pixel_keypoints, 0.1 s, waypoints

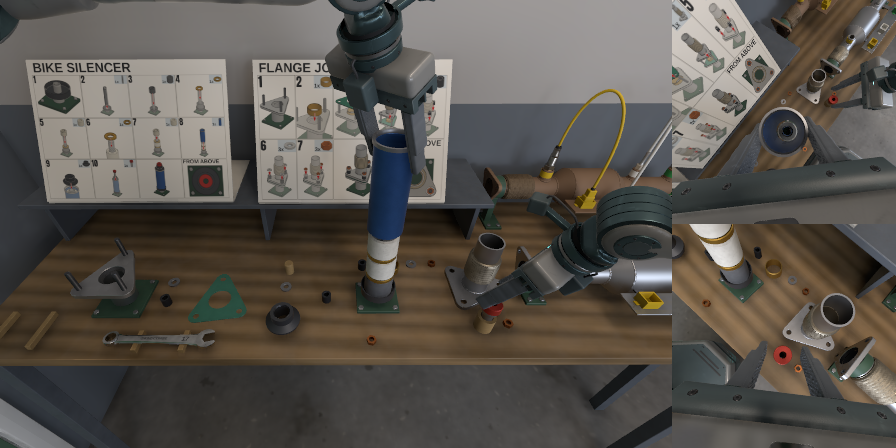R 297 126 611, -23 49 84, 82 -37 44, 58. L 92 -107 507, 29 52 81, 71 45 -54, 69. Base. Head 0 40. Camera 594, 0 -77 -64

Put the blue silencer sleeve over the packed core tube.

R708563499645615500671586499 L544309516579418519538392507 B500501500
